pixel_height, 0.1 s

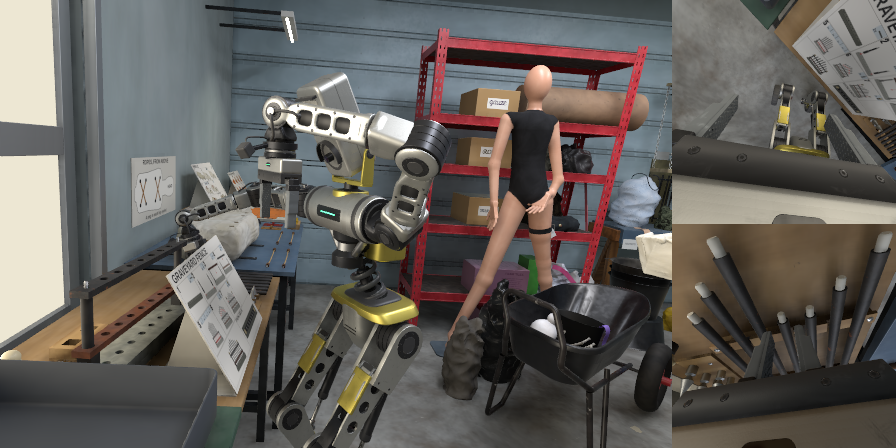R -474 480 1541, 34 94 2, -4 0 100, 27. L -112 143 857, 0 100 0, -55 0 84, 110. Base. Camera 541, 1 17 99, 100 -7 0

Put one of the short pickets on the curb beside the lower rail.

R204274039500500500500 L276216398 B500500500
